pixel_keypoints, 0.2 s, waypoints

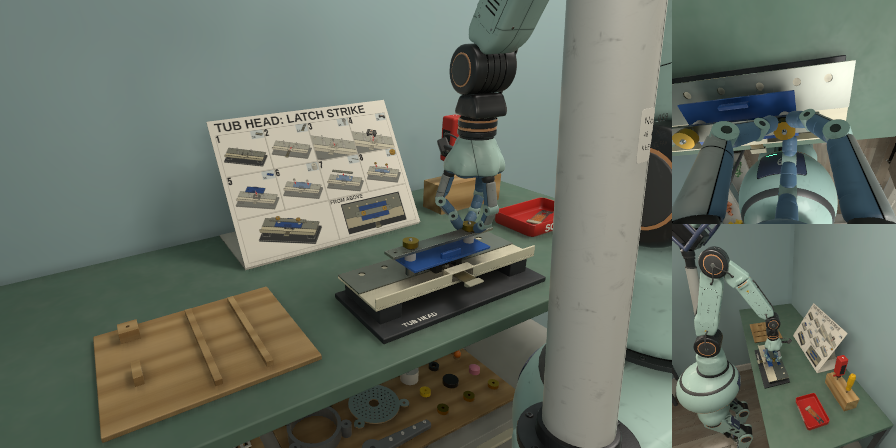R 228 -2 789, 3 92 39, 99 3 -16, 17, tips 0 -16 145, 16 2 145, -10 14 145. Base. Camera 422, -4 -92 -39

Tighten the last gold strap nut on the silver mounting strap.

R638392498622493502641497494t501522487i462496474m522470476 B500500500
